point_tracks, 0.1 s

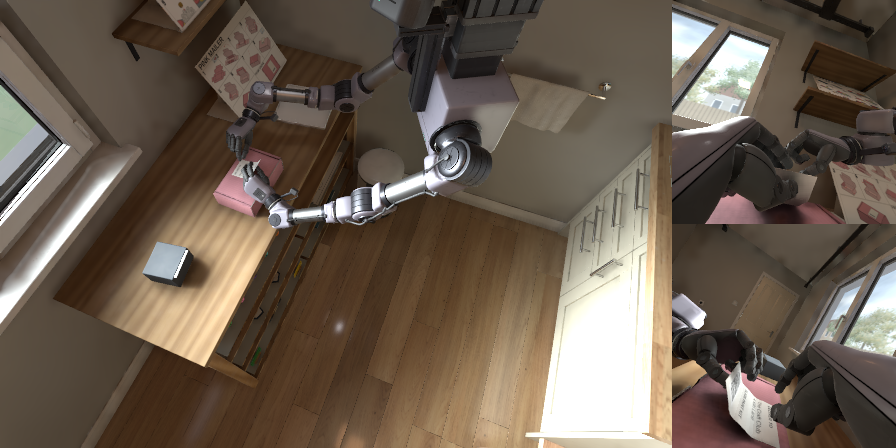R -347 -247 1454, -16 89 43, -46 32 -83, 4, tips 15 33 124, 22 61 125, 5 43 74, -11 40 66, -27 37 59. L -295 -204 1436, -30 -73 62, 70 27 66, 14, tips 16 -32 124, 22 -62 126, 5 -62 125, -11 -40 66, -27 -37 59. Base. Camera 1286, -2 -47 -88
0: (242.0, 122.6, 1.402)
1: (242.3, 154.7, 1.465)
2: (237.9, 155.9, 1.444)
3: (0.015, 0.033, 0.124)
4: (0.022, 0.061, 0.125)
5: (0.005, 0.043, 0.074)
6: (-0.011, 0.040, 0.066)
7: (-0.027, 0.037, 0.059)
10: (259.1, 188.8, 1.362)
11: (257.2, 168.1, 1.448)
12: (249.2, 164.6, 1.425)
13: (0.016, -0.032, 0.124)
14: (0.022, -0.062, 0.126)
15: (0.005, -0.062, 0.125)
16: (-0.011, -0.040, 0.066)
17: (-0.027, -0.037, 0.059)
base: (0.000, 0.000, 0.000)

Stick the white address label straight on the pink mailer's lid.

0: (241.6, 125.4, 1.405)
1: (241.9, 157.3, 1.467)
2: (237.5, 158.5, 1.447)
3: (0.014, 0.032, 0.124)
4: (0.021, 0.061, 0.125)
7: (-0.027, 0.037, 0.060)
10: (259.7, 189.8, 1.366)
11: (257.8, 169.2, 1.452)
12: (249.8, 165.8, 1.430)
13: (0.014, -0.032, 0.124)
15: (0.005, -0.062, 0.126)
16: (-0.012, -0.040, 0.066)
17: (-0.027, -0.037, 0.060)
